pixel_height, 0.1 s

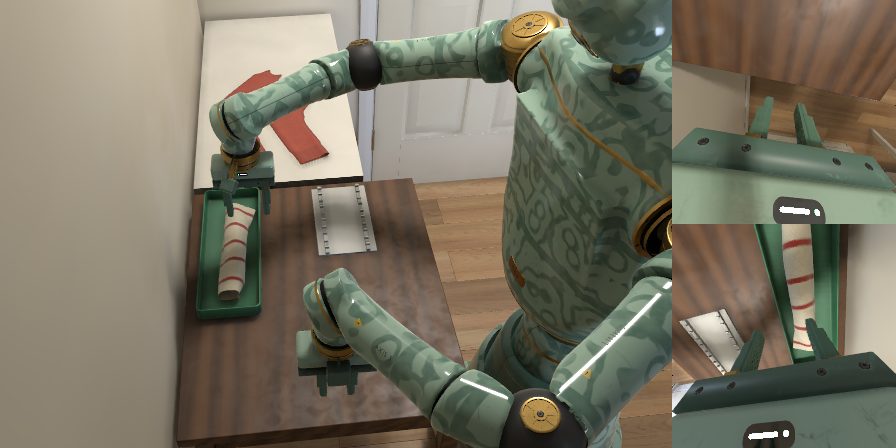R -177 878 904, -1 100 0, -100 -1 -8, 58. L -8 883 521, -1 100 2, 100 1 7, 30. Base. Camera 1006, -1 71 70, 100 1 0

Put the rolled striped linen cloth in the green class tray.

R260200146500500499504 L336385123
